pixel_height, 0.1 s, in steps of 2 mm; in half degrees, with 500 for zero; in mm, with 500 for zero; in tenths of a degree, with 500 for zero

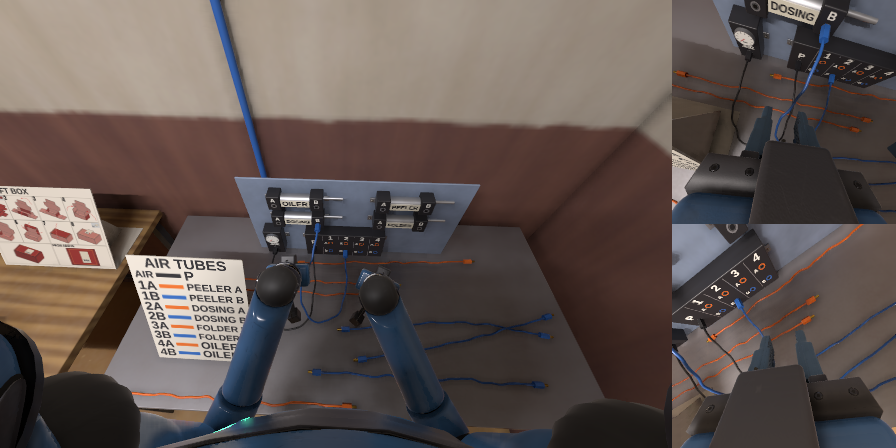R 113 665 333, 13 82 55, 91 12 -39, 31. L -110 628 348, -1 80 60, 100 -1 2, 31. Base. Camera 1638, 0 78 63, 100 0 0

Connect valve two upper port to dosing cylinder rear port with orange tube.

R390288491494516496500 L289276502498496501500 B500500500
